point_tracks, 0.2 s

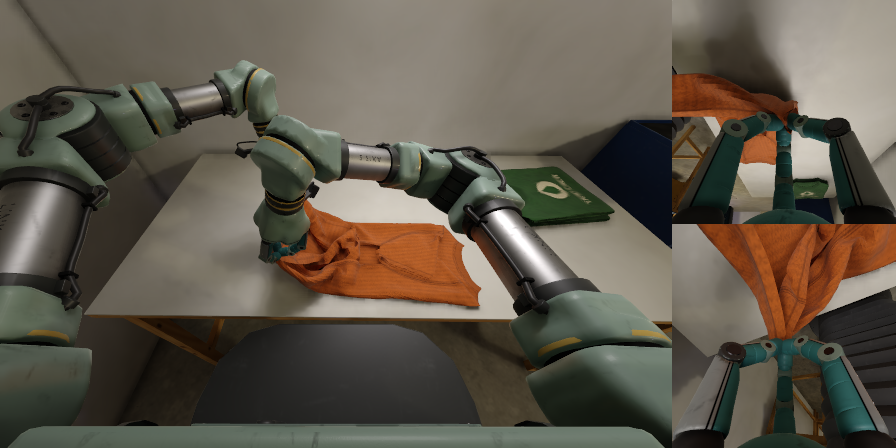R -117 58 471, -24 62 75, 49 74 -46, 0, tips 0 -8 143, 5 1 141, -6 5 143. L -118 -105 617, 18 66 73, -50 -58 64, 0, tips 0 10 144, 6 -5 142, -5 -3 142. Base. Head 0 48. Camera 1389, 0 -67 -75
0: (282.3, 213.2, 0.382)
1: (276.4, 247.3, 0.476)
2: (280.0, 255.1, 0.467)
3: (0.000, -0.008, 0.143)
4: (0.005, 0.001, 0.141)
5: (-0.006, 0.005, 0.143)
10: (274.7, 143.4, 0.529)
11: (289.7, 182.2, 0.624)
12: (292.5, 185.8, 0.611)
13: (0.000, 0.010, 0.144)
14: (0.006, -0.005, 0.142)
15: (-0.005, -0.003, 0.142)
base: (0.000, 0.000, 0.000)
head: (0.001, 0.836)

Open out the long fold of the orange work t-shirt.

0: (279.3, 217.7, 0.393)
1: (273.2, 248.6, 0.489)
2: (278.5, 260.3, 0.475)
3: (0.000, 0.007, 0.134)
4: (-0.013, -0.008, 0.128)
5: (0.015, -0.009, 0.126)
10: (271.6, 148.5, 0.541)
11: (287.3, 185.1, 0.638)
12: (291.1, 190.0, 0.619)
13: (0.000, -0.006, 0.134)
14: (-0.012, 0.007, 0.128)
15: (0.014, 0.008, 0.127)
head: (-0.001, 0.836)
